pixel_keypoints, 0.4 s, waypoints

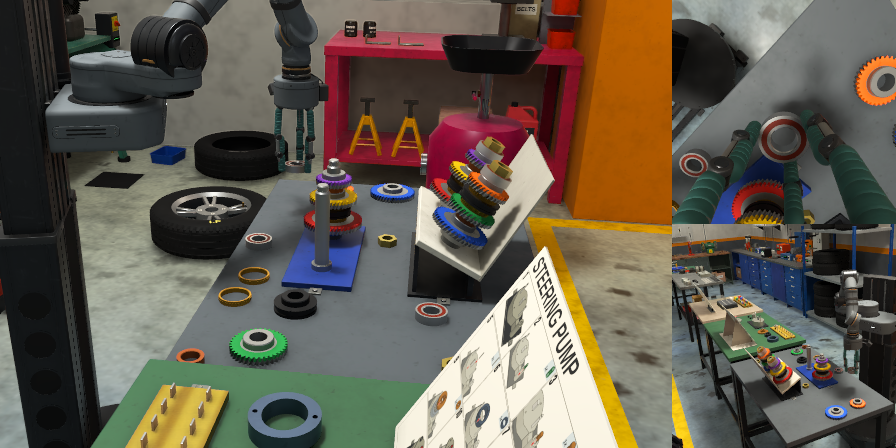R -91 -139 1672, -2 92 38, 16 -38 91, 53. Base. Camera 583, 2 -93 -38

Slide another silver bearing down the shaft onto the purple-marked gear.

R484288418480378420485367418 B500500500
